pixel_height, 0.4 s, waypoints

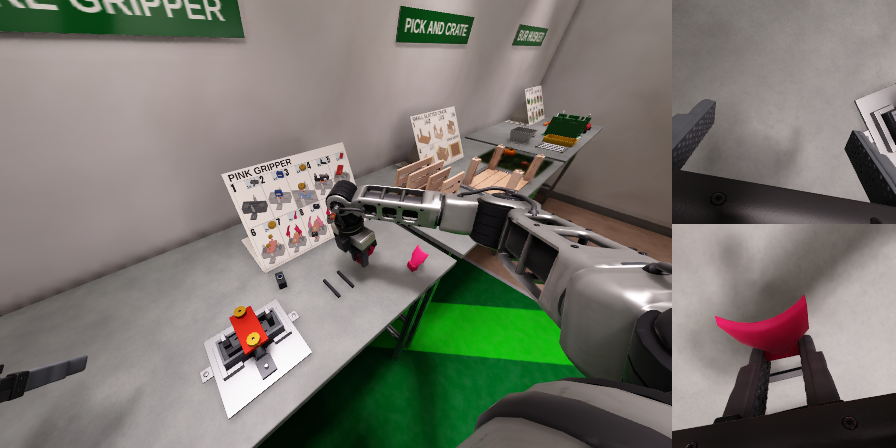R 66 455 429, 25 97 5, 62 -12 -77, 25. L -426 349 121, -6 81 58, 100 0 9, 110. Base. Camera 524, 0 61 79, 100 0 0

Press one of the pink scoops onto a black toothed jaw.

R346259082488451509475 L026369175 B500500500
